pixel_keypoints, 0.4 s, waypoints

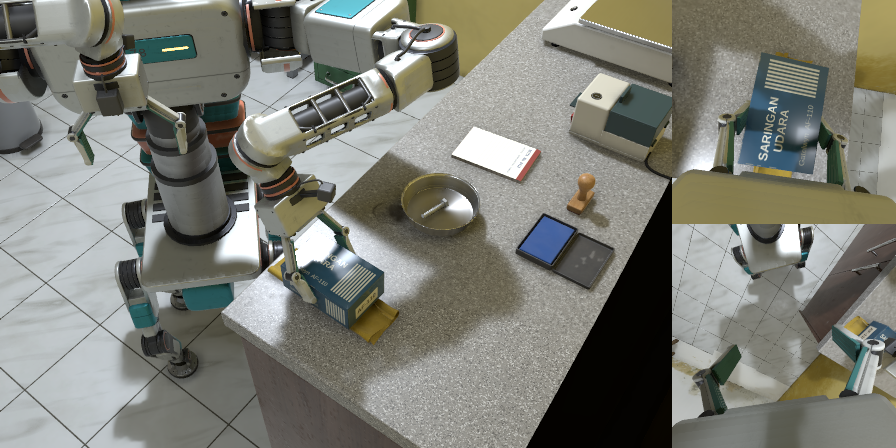R -335 -116 1159, 5 67 74, 99 -13 5, 144. L -12 88 1189, 41 80 43, -64 59 -49, 98. Camera 993, -5 -67 -74

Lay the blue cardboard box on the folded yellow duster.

R282311500251405500351388500 L461496507470610509512549506
